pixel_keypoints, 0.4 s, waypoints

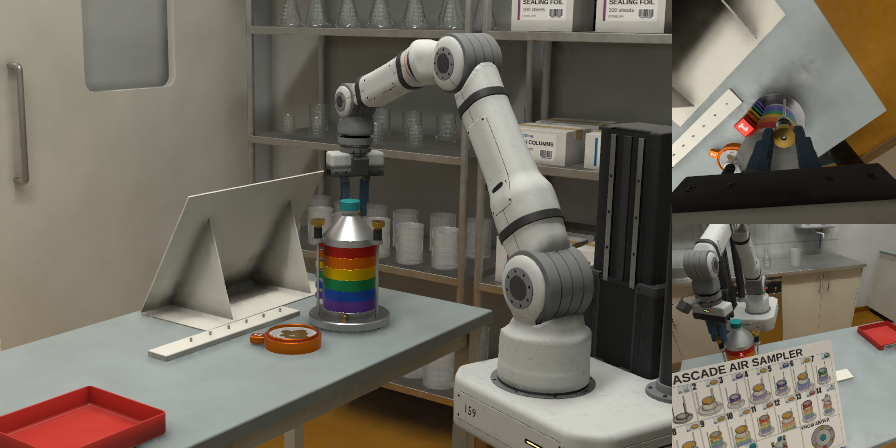R 38 -28 2113, -1 98 20, 96 -4 26, 25. Base. Camera 621, 0 -98 -20

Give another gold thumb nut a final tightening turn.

R518391500513478503522478498 B500500500
